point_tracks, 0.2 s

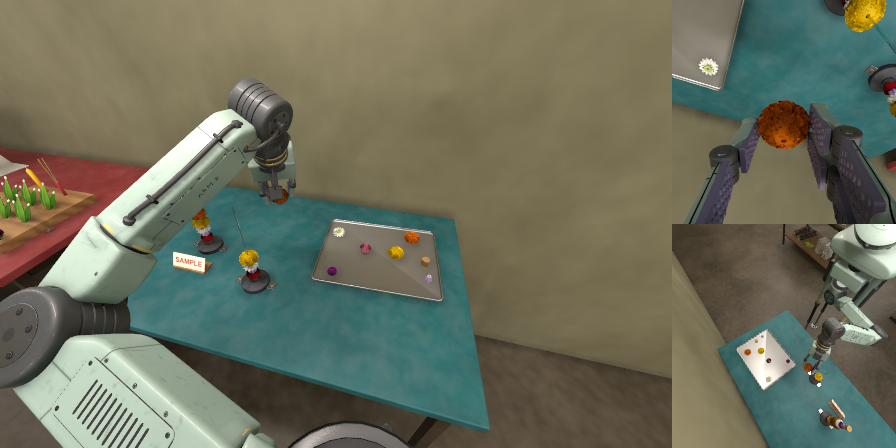R -135 -75 598, -11 36 93, -98 14 -17, 42. Base. Head 8 39. Camera 599, 0 -77 -63
0: (271.4, 161.1, 0.487)
1: (290.9, 189.5, 0.603)
2: (264.5, 192.6, 0.593)
base: (0.000, 0.000, 0.000)
head: (0.133, 0.685)

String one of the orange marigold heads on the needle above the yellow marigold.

0: (243.6, 153.9, 0.455)
1: (269.1, 185.2, 0.571)
2: (240.9, 188.8, 0.560)
head: (0.134, 0.685)
